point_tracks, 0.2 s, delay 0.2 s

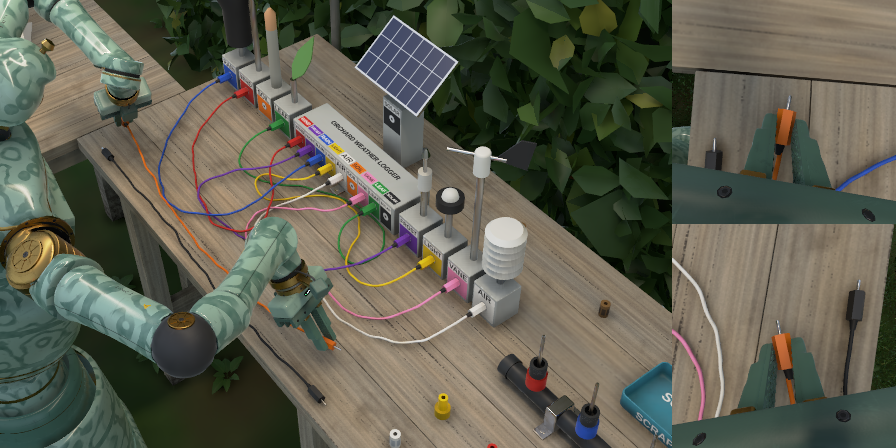R -20 199 1770, 42 80 43, -55 60 -58, 15. L -463 -230 2221, -18 34 92, 89 -35 30, 15. Base. Camera 2279, -3 -71 -71
0: (293.3, 284.3, 1.719)
1: (329.1, 331.2, 1.780)
2: (317.8, 344.7, 1.760)
10: (121.8, 92.2, 2.110)
11: (130.2, 115.0, 2.226)
12: (114.7, 120.1, 2.216)
base: (0.000, 0.000, 0.000)

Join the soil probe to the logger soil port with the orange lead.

0: (300.2, 250.4, 1.747)
1: (335.1, 294.7, 1.814)
2: (331.4, 302.9, 1.800)
10: (128.0, 67.5, 2.137)
11: (140.7, 91.2, 2.252)
12: (131.4, 92.5, 2.250)
